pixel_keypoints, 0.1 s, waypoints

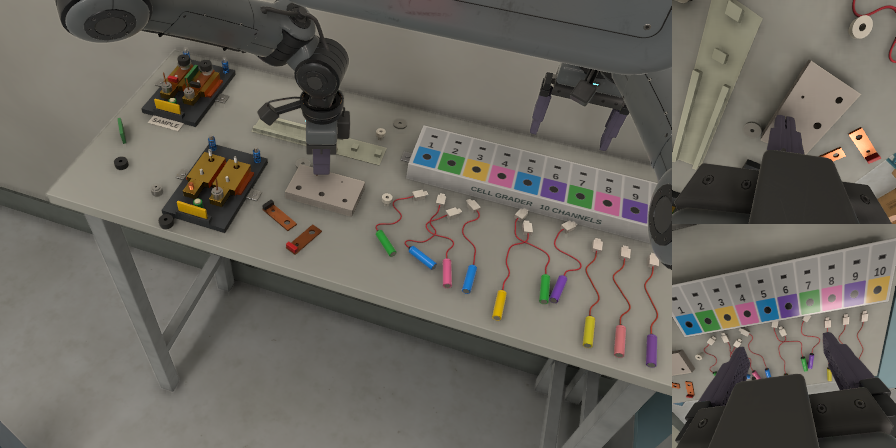R 359 -142 953, -2 64 77, 94 27 -19, 94. L -25 -102 1096, -2 63 77, 1 77 -63, 0. Base. Camera 819, 2 -64 -77

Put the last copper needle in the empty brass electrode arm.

R759264501 L485319485485404487485395484 B500501500
